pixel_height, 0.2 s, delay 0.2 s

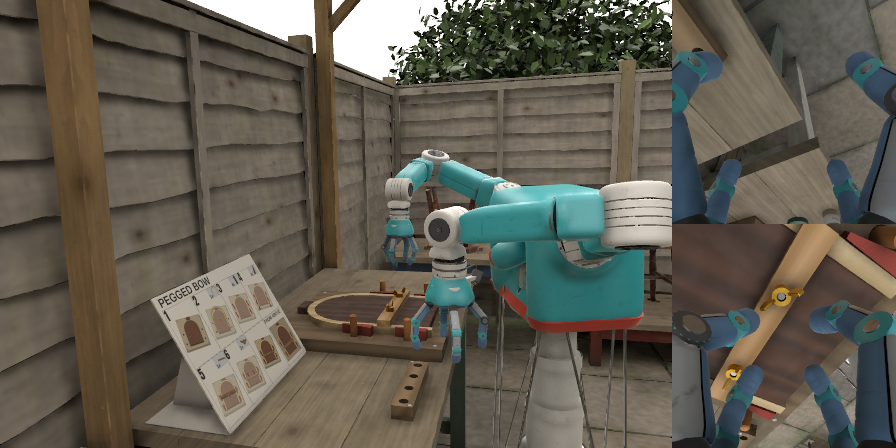R 180 368 1607, -1 100 0, 85 1 -52, 47, tips 0 -30 123, 31 0 123, 0 30 123, -31 0 123. L 193 373 940, 0 100 1, 100 0 -2, 102, tips 0 58 123, 57 0 123, 0 -58 123, -58 0 123. Base. Camera 557, -1 15 99, 100 4 0

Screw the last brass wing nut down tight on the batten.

R399255200500500500501t500500500i500500500m500500500r500500500 L448342184500500500501t500500500i500500500m500500500r500500500 B500500500
